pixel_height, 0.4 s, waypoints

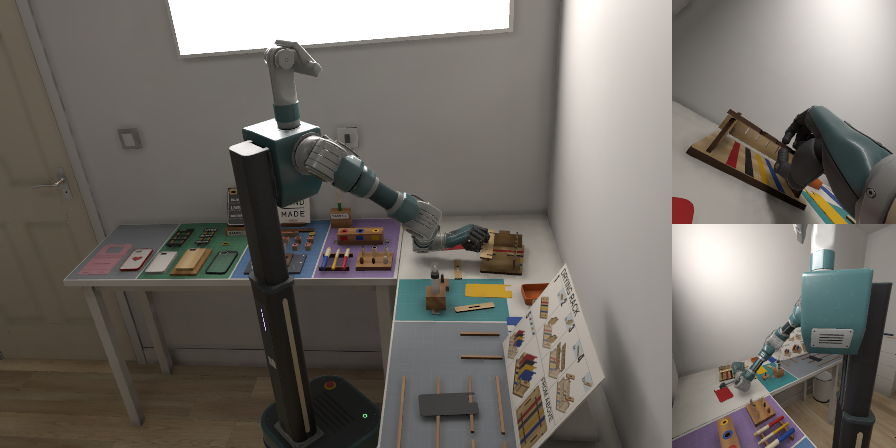R 404 1054 1766, 83 50 -25, 48 -86 -14, 0, tips 18 35 105, 19 56 108, 6 44 71, -10 40 64, -21 39 57. Base. Camera 1115, -5 46 89, 99 11 0

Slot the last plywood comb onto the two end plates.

R487238086504499511500t502511494i503486492m500500495r500500496l501500496 B500499500
